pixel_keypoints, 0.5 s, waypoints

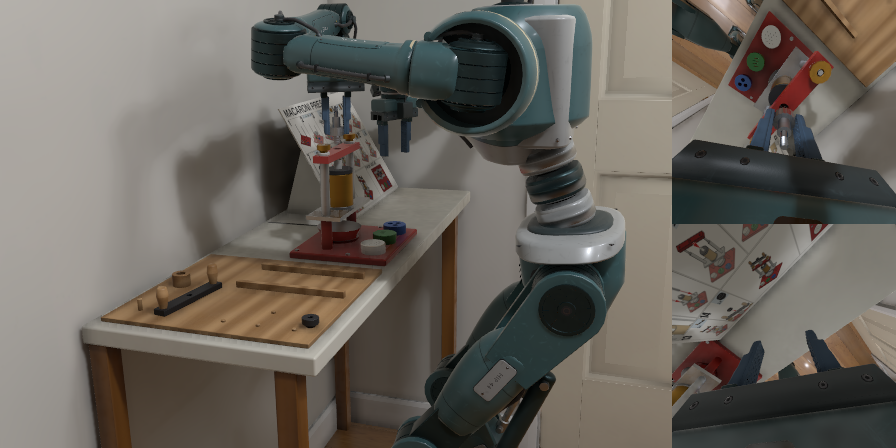R 139 -177 1811, 3 96 26, 76 -19 62, 59. L 1 -192 1528, 3 96 27, -100 4 -6, 27. Base. Camera 455, -3 -97 -26

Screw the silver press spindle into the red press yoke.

R557311500 L499270501495361501505361500 B500500500
